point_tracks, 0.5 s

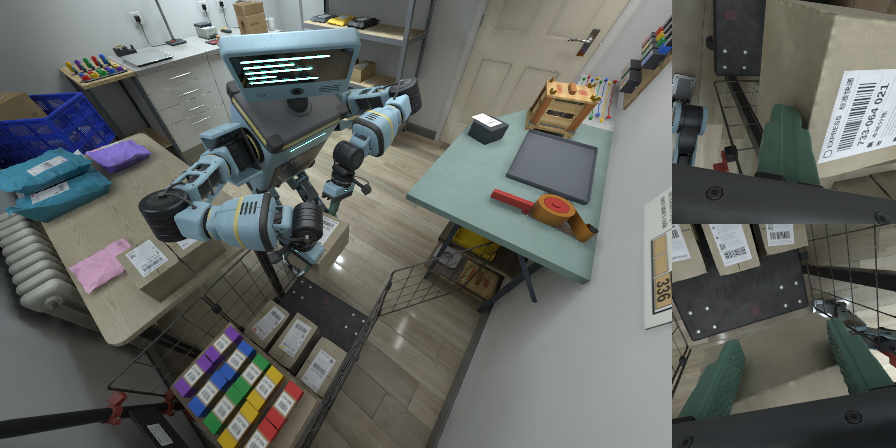R -114 109 697, -24 54 81, -81 -57 13, 65. L -14 -29 798, -24 82 52, -57 31 -76, 0. Base. Camera 1490, -2 -64 -77
0: (301.7, 240.4, 0.600)
1: (307.9, 268.4, 0.691)
2: (285.2, 251.4, 0.703)
10: (339.8, 182.1, 0.736)
11: (329.1, 215.4, 0.790)
12: (332.5, 213.7, 0.805)
base: (0.000, 0.000, 0.000)

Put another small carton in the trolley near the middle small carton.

0: (303.9, 245.1, 0.625)
1: (309.6, 271.5, 0.716)
2: (287.8, 255.0, 0.728)
10: (338.6, 189.0, 0.754)
11: (327.7, 221.3, 0.806)
12: (331.1, 219.6, 0.821)
